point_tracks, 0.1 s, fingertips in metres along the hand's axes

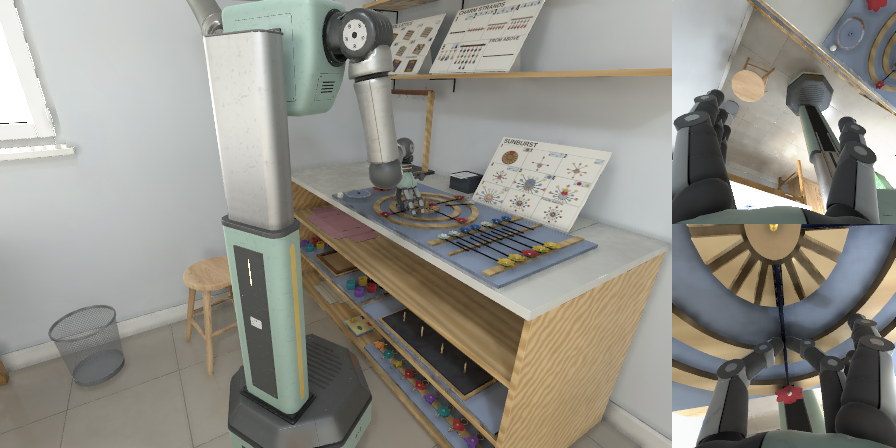R 268 -59 1371, 6 96 28, 48 21 -85, 0, tips 0 -9 144, 23 78 145, 0 9 147, -23 84 143. L -225 -600 1442, 1 92 38, 85 19 -50, 126, tips 0 76 145, 23 -74 147, 0 -74 147, -23 -74 147. Base. Camera 1308, -2 -92 -38
0: (403.2, 177.3, 1.338)
1: (401.8, 207.4, 1.380)
2: (405.2, 208.3, 1.363)
3 thumb: (0.000, -0.009, 0.144)
4 index: (0.023, 0.078, 0.145)
5 middle: (0.000, 0.009, 0.147)
6 ring: (-0.023, 0.084, 0.143)
10: (278.1, 44.2, 1.396)
11: (294.3, 76.6, 1.406)
12: (266.9, 77.2, 1.478)
13 thumb: (0.000, 0.076, 0.145)
14 index: (0.023, -0.074, 0.147)
15 middle: (0.000, -0.074, 0.147)
16 ring: (-0.023, -0.074, 0.147)
base: (0.000, 0.000, 0.000)

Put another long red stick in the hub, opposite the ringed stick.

0: (403.4, 177.8, 1.340)
1: (402.1, 207.9, 1.382)
2: (405.5, 208.8, 1.365)
3 thumb: (0.000, -0.003, 0.142)
5 middle: (0.000, 0.000, 0.144)
6 ring: (-0.023, 0.088, 0.140)
10: (278.1, 44.2, 1.396)
11: (294.3, 76.6, 1.406)
12: (266.9, 77.1, 1.478)
